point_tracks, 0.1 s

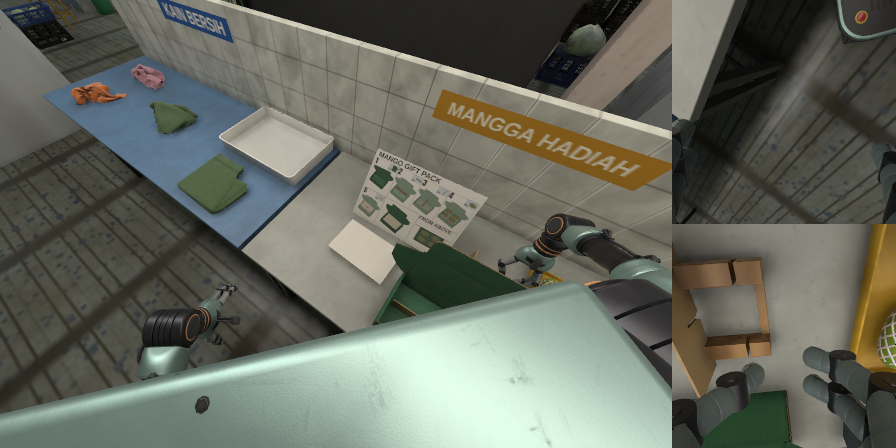R 577 182 742, -12 72 68, 80 47 -36, 28, tips 0 -23 145, 12 22 147, -12 22 147. L -320 258 648, -6 26 96, -10 96 -27, 126, tips 0 75 145, 12 -74 147, -12 -74 147. Base. Head -12 58. Camera 853, 0 -53 -85
0: (535.7, 255.3, 0.660)
1: (501.4, 273.9, 0.751)
2: (517.1, 282.0, 0.733)
3: (0.000, -0.023, 0.145)
4: (0.012, 0.022, 0.147)
5: (-0.012, 0.022, 0.147)
10: (203.4, 318.0, 0.532)
11: (218.2, 339.8, 0.628)
12: (230.1, 286.0, 0.668)
13: (0.000, 0.075, 0.145)
14: (0.012, -0.074, 0.147)
15: (-0.012, -0.074, 0.147)
base: (0.000, 0.000, 0.000)
head: (-0.210, 1.013)

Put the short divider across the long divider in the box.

0: (536.6, 256.0, 0.659)
1: (502.0, 274.4, 0.750)
2: (517.7, 282.6, 0.732)
10: (203.5, 319.1, 0.530)
11: (218.4, 340.6, 0.626)
12: (230.2, 286.6, 0.665)
base: (0.035, 0.016, 0.031)
